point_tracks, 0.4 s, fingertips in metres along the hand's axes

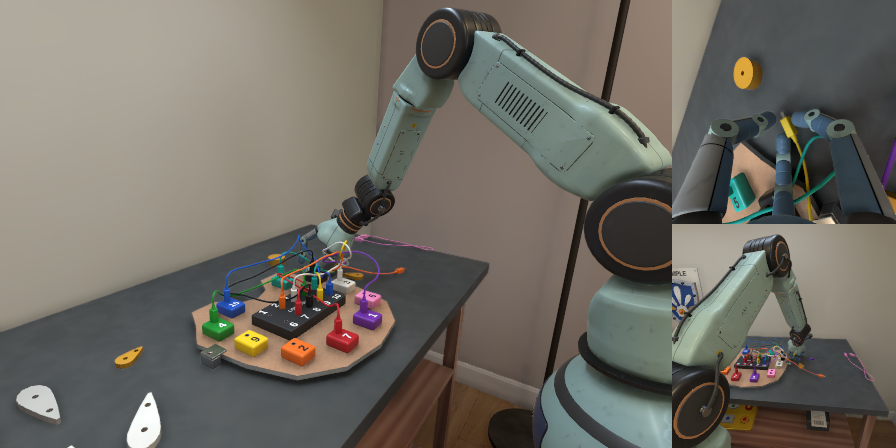R -68 102 975, -61 66 43, 69 71 -10, 22, tips 0 -19 147, 17 9 147, -17 9 147. Base. Camera 1143, 3 -96 -27
0: (337.2, 232.6, 0.923)
1: (301.9, 257.6, 0.978)
2: (313.5, 269.8, 0.973)
3 thumb: (0.000, -0.019, 0.147)
4 index: (0.017, 0.009, 0.147)
5 middle: (-0.017, 0.009, 0.147)
base: (0.000, 0.000, 0.000)

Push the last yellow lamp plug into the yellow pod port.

0: (337.0, 233.0, 0.924)
1: (302.1, 258.2, 0.978)
2: (313.1, 269.8, 0.974)
3 thumb: (0.000, -0.017, 0.147)
4 index: (0.015, 0.008, 0.146)
5 middle: (-0.015, 0.010, 0.146)
